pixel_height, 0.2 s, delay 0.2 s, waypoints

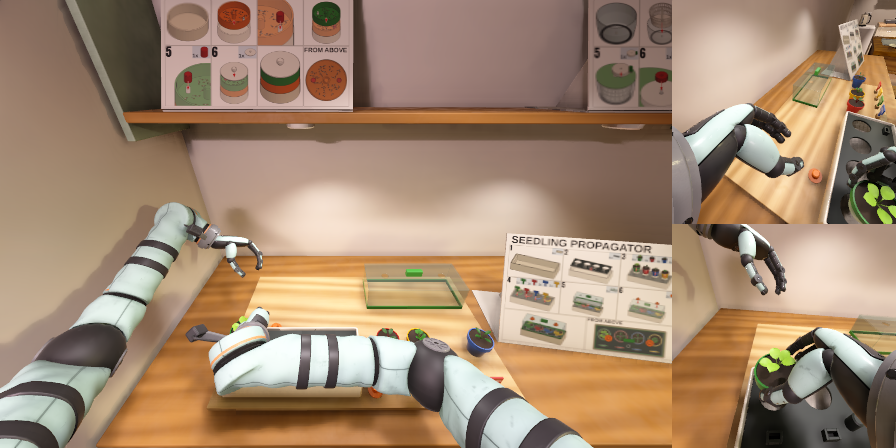R -205 464 316, -56 79 24, 39 0 92, 35, tips 13 7 105, 13 72 105, 5 38 53. L -222 397 445, 45 76 -48, -64 -10 -76, 32, tips 12 -17 104, 18 -61 105, 4 -62 105. Base. Camera 597, 0 51 86, 100 0 0

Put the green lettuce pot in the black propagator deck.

R243330127500500500486t501515499i501486499m500500500 L250268200500499500501t500500500i500500500m500500500 B501501500
